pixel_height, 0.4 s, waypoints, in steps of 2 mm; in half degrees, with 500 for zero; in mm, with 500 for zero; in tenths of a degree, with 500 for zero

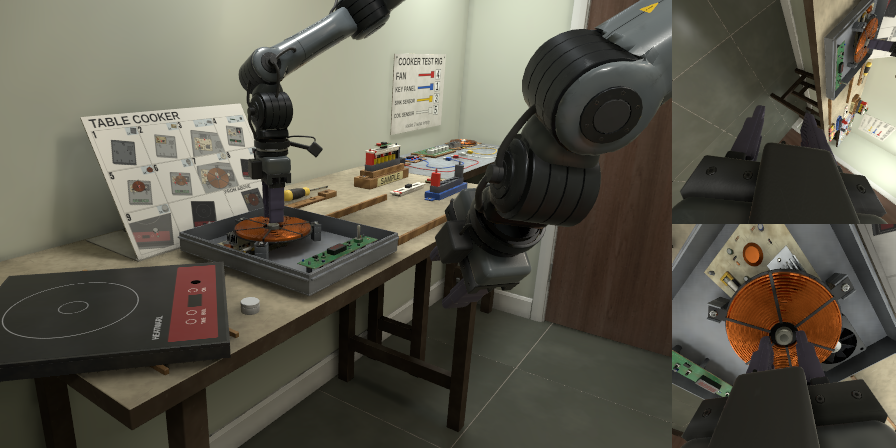R -123 319 1064, 0 100 0, -38 0 93, 32. L 137 246 580, -17 71 69, -17 -71 69, 48. Base. Camera 1195, 0 30 95, 100 -2 0

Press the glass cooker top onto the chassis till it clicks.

R272198453500500500500 L450275475 B500500500
